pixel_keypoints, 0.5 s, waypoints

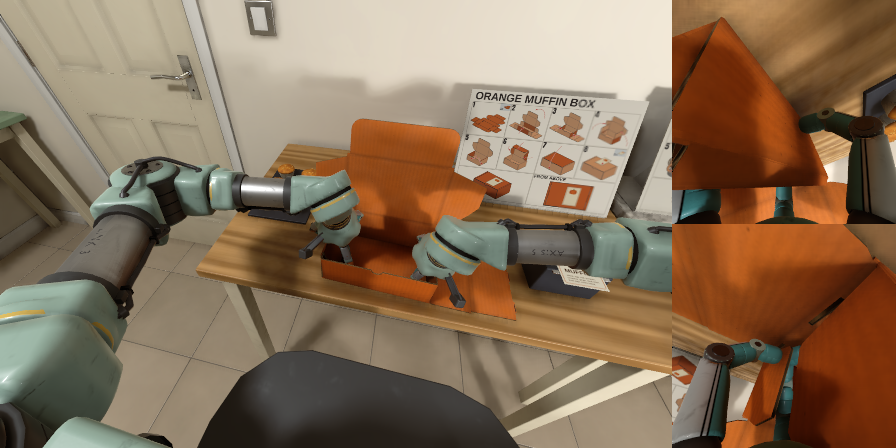R 213 88 642, 13 24 96, -97 -18 17, 1, tips 0 -11 132, 7 5 131, -5 4 131. L 13 37 667, 9 35 93, -96 -22 17, 34, tips 0 26 132, 19 -16 133, -21 -12 133. Base. Head 14 44. Camera 522, 0 -72 -69

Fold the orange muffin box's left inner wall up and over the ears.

R601552514592560513586558511t500505498i494495495m506495495 L500495505495519503513525506t500500500i496508499m500500500 B500500500
